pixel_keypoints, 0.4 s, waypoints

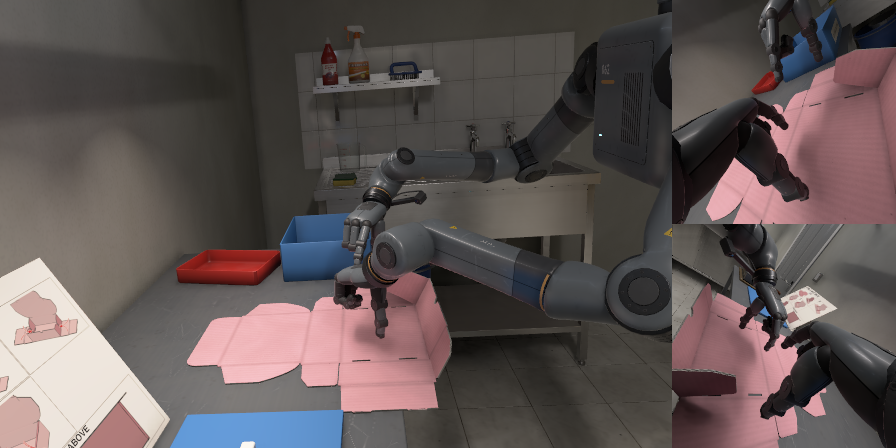R 60 79 1143, -11 99 -5, -50 -10 -86, 62, tips 17 -7 124, 28 99 125, 6 44 75, -13 40 67. L 45 170 1018, -6 90 43, 58 38 -72, 61, tips 17 12 121, 27 -88 125, 6 -43 75, -13 -41 67. Base. Camera 469, -7 -97 -25

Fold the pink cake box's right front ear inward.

R501482544503564538482560549t500500500i500500500m500500500r500500501 L542545482549643487522620471t500484503i500499500m500500500r500500500 B500500500
